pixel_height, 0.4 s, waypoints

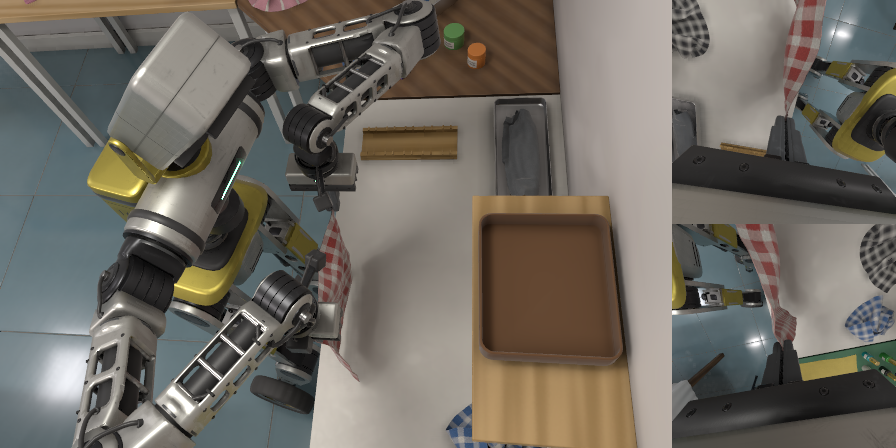R -197 925 287, 0 100 8, 99 1 -11, 2. L -170 925 527, -1 100 -6, -99 0 11, 2. Base. Camera 1222, -15 88 46, 98 17 0

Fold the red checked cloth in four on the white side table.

R315333297500500500498 L331202297500500500499 B500500500
